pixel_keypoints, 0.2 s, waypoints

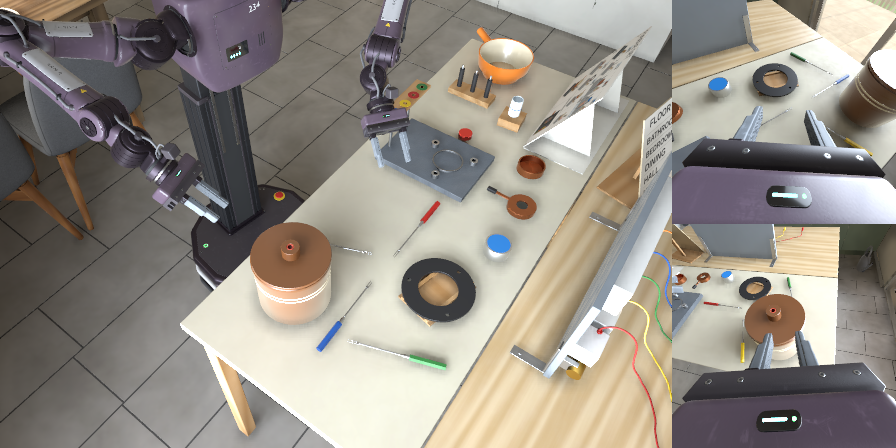R -249 -31 1148, 76 59 29, -35 74 -58, 32. L 146 -161 1367, 23 97 -6, -96 22 -17, 60. Base. Camera 1987, 0 -62 -78

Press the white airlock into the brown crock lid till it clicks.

R333424500 L556323519557394519585382522 B500500500
